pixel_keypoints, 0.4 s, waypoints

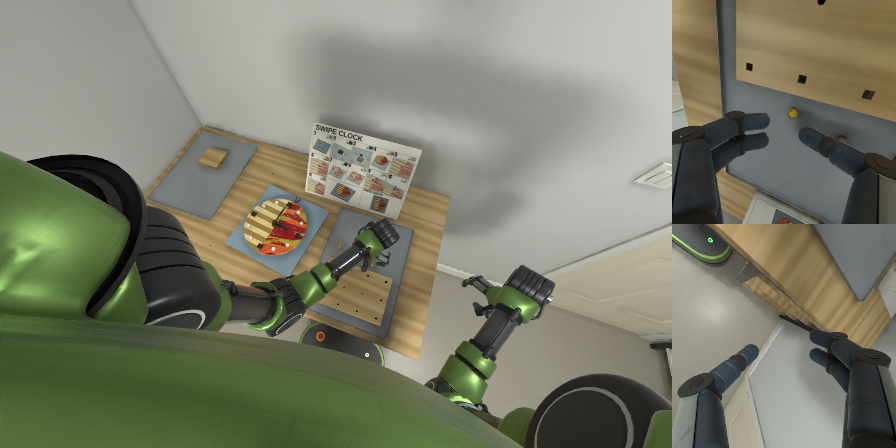R 435 224 812, -16 7 98, -35 -94 1, 56, tips 0 -37 145, 12 36 147, -12 36 147. L 137 137 940, 30 51 81, -92 -7 39, 28, tips 0 23 130, 12 -22 131, -12 -22 131. Base. Camera 1803, 0 -46 -89

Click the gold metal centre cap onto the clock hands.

R665617500638618500631589500t500500500i500500500 L528535516531555512540557517t500495500i500505500m500505500 B500499500
